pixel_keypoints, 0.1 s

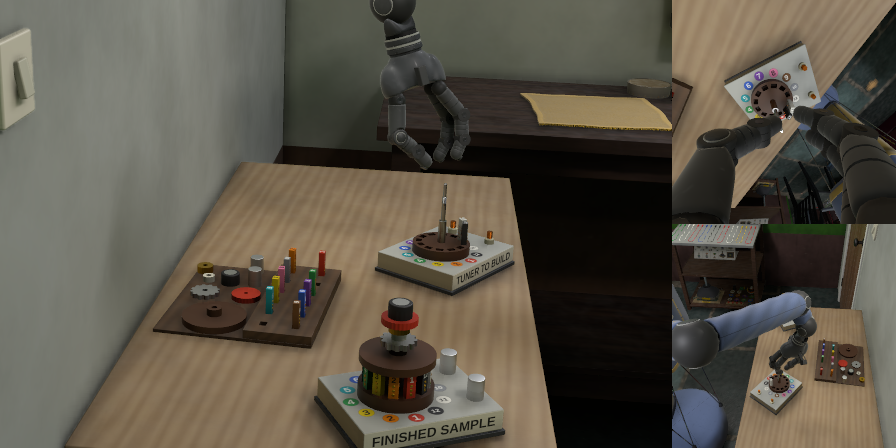R 161 -118 1897, 26 94 22, 90 -32 30, 21, tips 0 -14 176, 15 20 178, -15 39 178. Base. Camera 718, 4 -94 -33

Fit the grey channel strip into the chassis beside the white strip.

R553299486562408489581393496t500500500i500500500m500501500 B500500500
